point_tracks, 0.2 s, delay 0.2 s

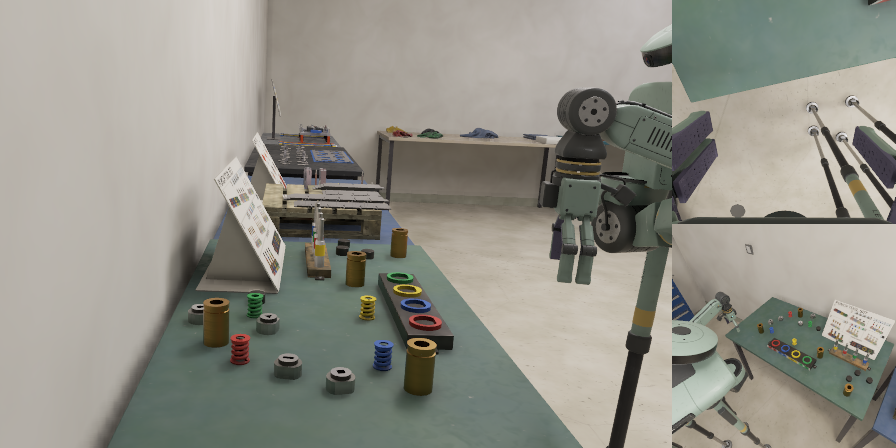R 356 72 968, -5 97 22, 15 -21 97, 120. Base. Camera 485, 5 -97 -22
0: (573.2, 193.6, 0.941)
1: (572.7, 282.8, 0.900)
2: (553.9, 257.4, 1.035)
base: (0.000, 0.000, 0.000)

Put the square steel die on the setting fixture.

0: (573.1, 193.6, 0.942)
1: (572.7, 282.8, 0.900)
2: (553.9, 257.4, 1.036)
base: (0.102, -0.018, 0.153)
